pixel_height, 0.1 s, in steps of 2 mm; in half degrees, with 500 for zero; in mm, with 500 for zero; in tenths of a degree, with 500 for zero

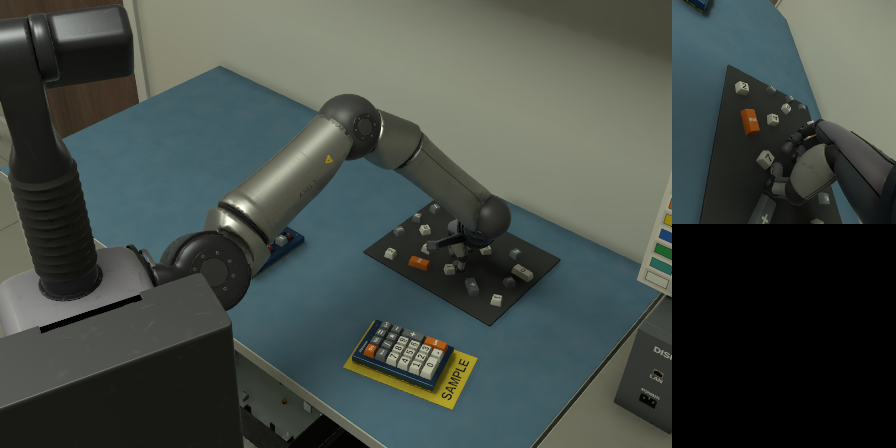R 219 961 1100, 0 100 0, -11 0 99, 9, tips 15 24 90, 14 55 92, 6 37 62, -9 34 55. Base. Camera 1787, 1 62 78, 100 -1 0

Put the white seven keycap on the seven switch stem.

R452263410500500500501t500500500i500500500m500500500r500500499 B500500500
